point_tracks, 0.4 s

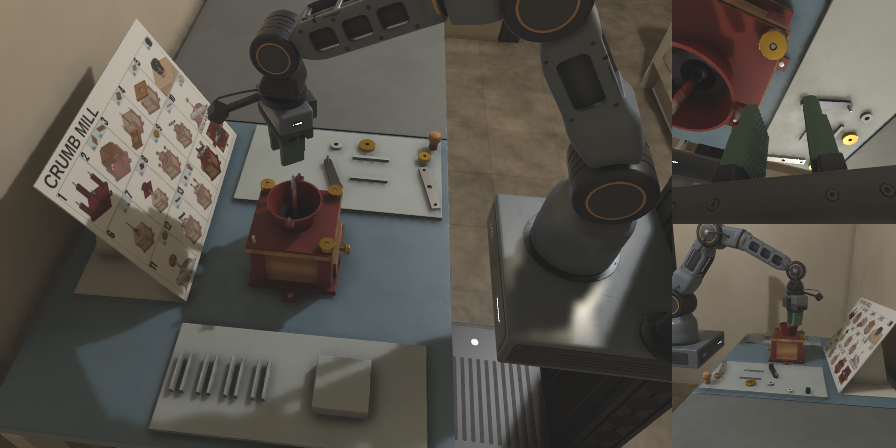R -80 -123 886, -2 65 76, -45 -69 57, 31. Base. Camera 782, 2 -64 -77
0: (282.0, 85.6, 0.795)
1: (292.6, 157.1, 0.872)
2: (279.9, 137.9, 0.901)
base: (0.000, 0.000, 0.000)

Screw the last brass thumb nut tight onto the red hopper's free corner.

0: (340.8, 74.2, 0.839)
1: (352.6, 143.0, 0.917)
2: (325.8, 125.3, 0.945)
